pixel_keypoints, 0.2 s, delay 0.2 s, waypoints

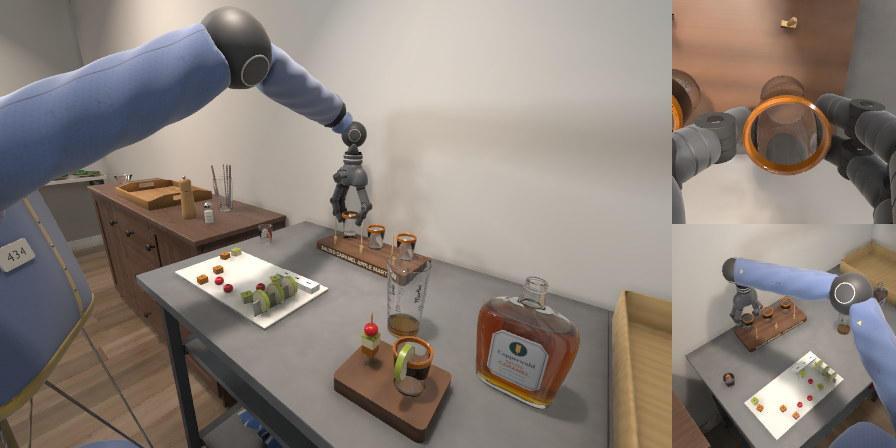R 49 -22 1013, -2 94 33, -71 -25 66, 43, tips 0 -33 176, 15 32 178, -15 33 178. Base. Camera 401, 1 -95 -32

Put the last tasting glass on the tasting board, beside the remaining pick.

R515440502519496507509492498t500512497i500490498m500491498
